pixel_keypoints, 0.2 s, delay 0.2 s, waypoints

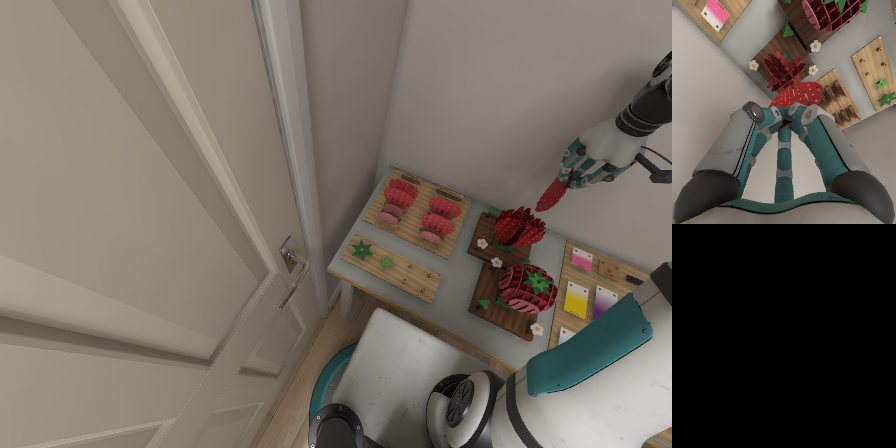R 532 -102 641, 0 50 87, -84 -47 27, 9, tips 0 -10 146, 10 -3 147, 7 11 147, -8 12 147, -10 -2 148. Base. Camera 831, 0 -50 -87

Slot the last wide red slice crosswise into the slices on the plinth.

R777399544738455540730450535t500503499i496504497m497494497r502495498l505504496 B500500500
